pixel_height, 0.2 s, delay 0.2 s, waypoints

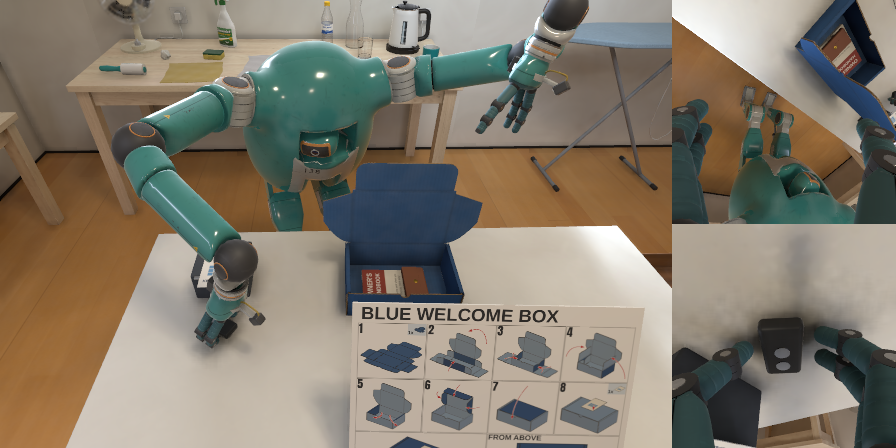R -228 714 525, -29 95 15, -47 0 -88, 54, tips 0 -36 145, 12 34 146, -12 35 146. L 353 403 815, -30 95 -8, -71 -28 -64, 126, tips 0 75 146, 12 -74 146, -12 -74 146. Base. Camera 734, 1 64 77, 100 -1 0

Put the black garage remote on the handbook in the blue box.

R221324016501500500489t500508500i500493501m500492500 L498125331t500499500i500500500 B500500500
